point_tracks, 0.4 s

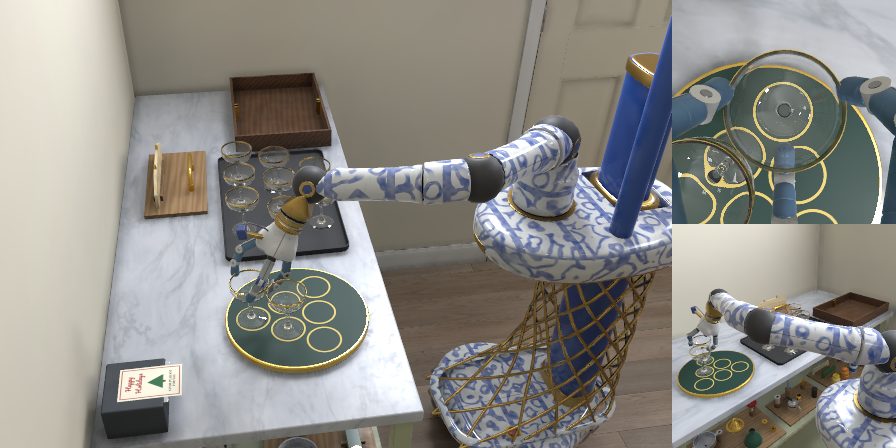R -170 127 1533, -48 81 34, 1 -38 92, 71, tips 0 -48 146, 43 26 147, -28 17 146. Camera 1135, 1 -80 -60
0: (279.2, 237.7, 1.492)
1: (250.3, 294.6, 1.491)
2: (255.2, 274.3, 1.575)
3: (0.000, -0.048, 0.146)
4: (0.043, 0.026, 0.147)
5: (-0.028, 0.017, 0.146)

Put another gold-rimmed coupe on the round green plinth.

0: (279.0, 237.8, 1.492)
1: (249.7, 296.9, 1.483)
2: (255.5, 272.6, 1.583)
3: (0.000, -0.057, 0.146)
4: (0.052, 0.030, 0.147)
5: (-0.040, 0.023, 0.146)
